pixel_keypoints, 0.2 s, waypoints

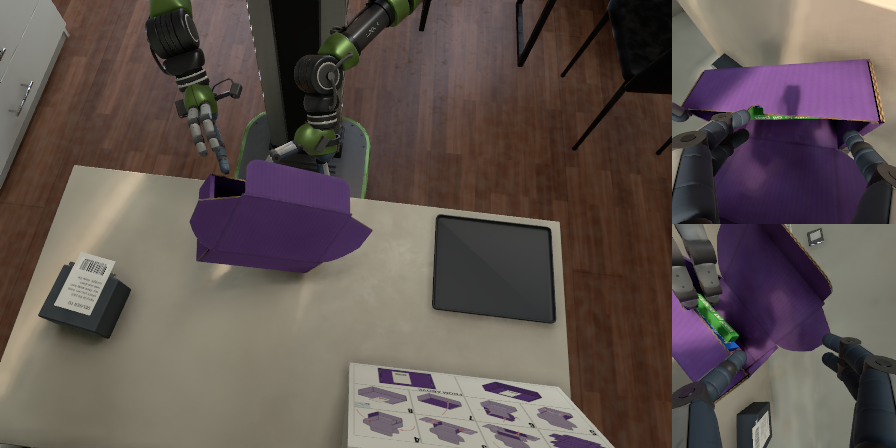R -221 -125 920, 32 92 -24, -6 -23 -97, 83, tips 0 -50 146, 12 50 147, -12 50 147. L -102 -73 1021, -55 82 15, 78 45 44, 102, tips 0 74 141, 12 -45 147, -12 -46 147. Base. Camera 1034, 2 -39 -92

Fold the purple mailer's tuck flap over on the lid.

R341333495372427503347404497t500499500i500501500m500501500 L494372485485467491436422480t500494503i500495500m500497500 B500500500
